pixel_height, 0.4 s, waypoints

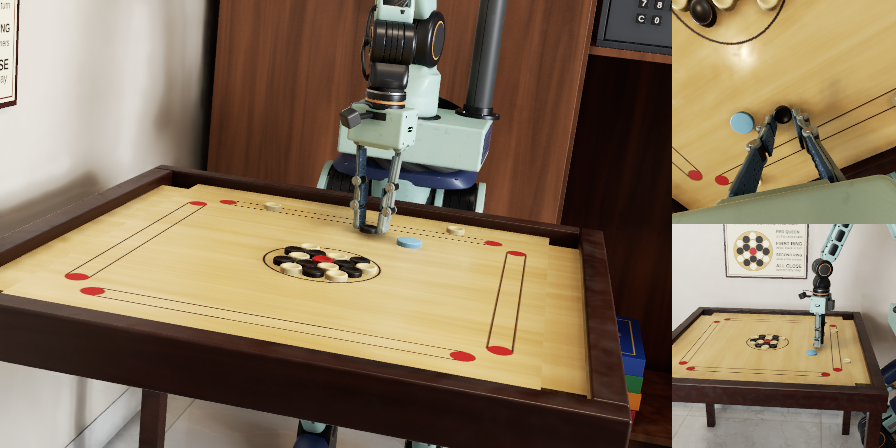R 101 399 1621, 0 100 0, -89 0 46, 29. Base. Camera 428, 3 25 97, 99 -11 0

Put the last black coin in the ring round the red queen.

R363210048501509500494 B500500500
